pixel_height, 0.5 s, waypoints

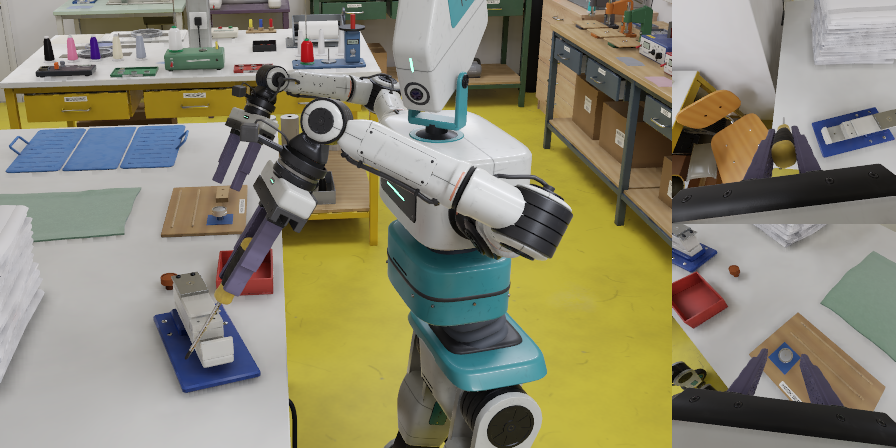R -259 691 1874, -41 83 -37, -67 0 74, 60. L -152 547 1087, -53 84 -14, -26 0 97, 29. Base. Camera 791, -1 39 92, 100 1 0

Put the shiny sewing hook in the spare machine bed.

R227179101500502499500 L231279244500500500481 B500500500
